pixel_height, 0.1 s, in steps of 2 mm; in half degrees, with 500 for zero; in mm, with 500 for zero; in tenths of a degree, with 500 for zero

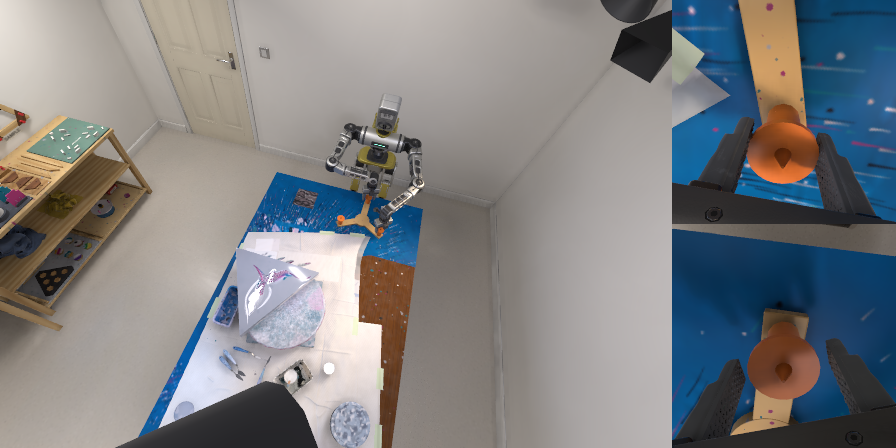R 356 1657 1332, 0 100 0, 100 0 8, 66. L 418 1662 1071, 0 100 -1, 92 0 39, 48. Base. Camera 2489, 6 83 55, 100 -7 0

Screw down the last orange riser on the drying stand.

R368197416500443500500 L379229413500500500490 B500500500
